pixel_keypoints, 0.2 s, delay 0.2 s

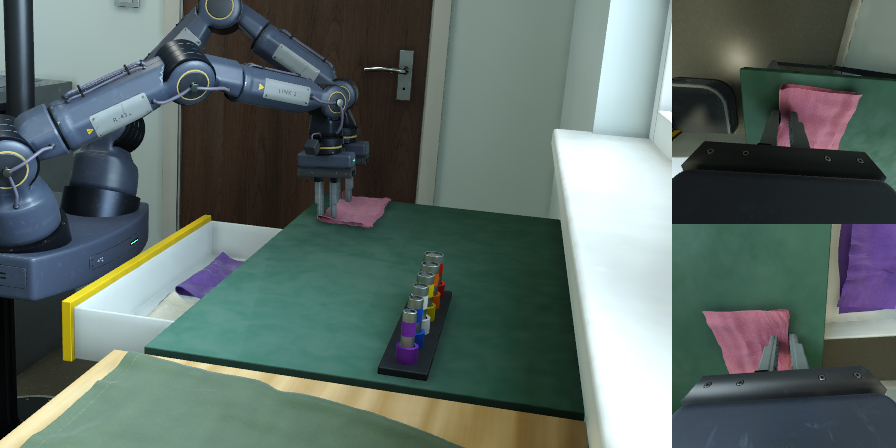R -19 -26 1757, 1 97 23, -97 -5 22, 15. L 15 -62 1903, 1 97 23, 97 4 -22, 14. Base. Camera 1206, 6 -97 -25

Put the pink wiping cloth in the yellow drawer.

R491395500498481500487481499 L506378500513458500502459499 B500500500
